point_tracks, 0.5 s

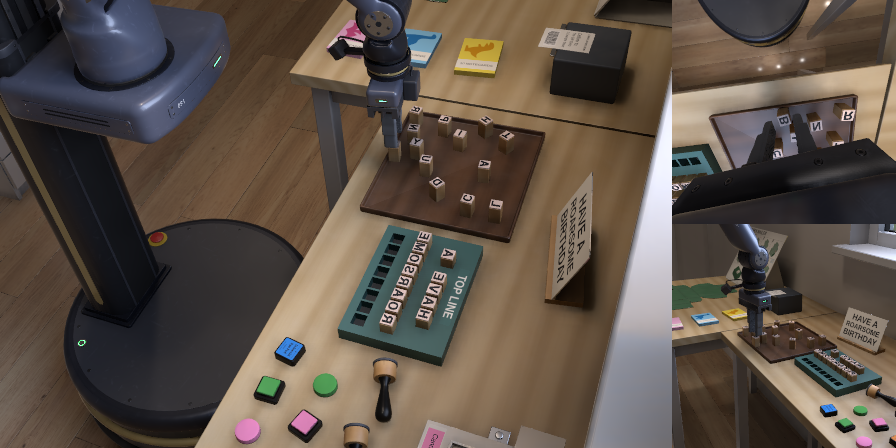R 91 -146 1258, 11 69 72, 24 -72 65, 28. Base. Camera 869, -10 -69 -72
0: (387.4, 69.5, 1.172)
1: (389.1, 141.4, 1.242)
2: (394.8, 122.1, 1.273)
base: (0.000, 0.000, 0.000)

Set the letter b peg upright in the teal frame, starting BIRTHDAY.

0: (387.9, 73.5, 1.177)
1: (389.5, 144.9, 1.247)
2: (395.2, 125.7, 1.279)
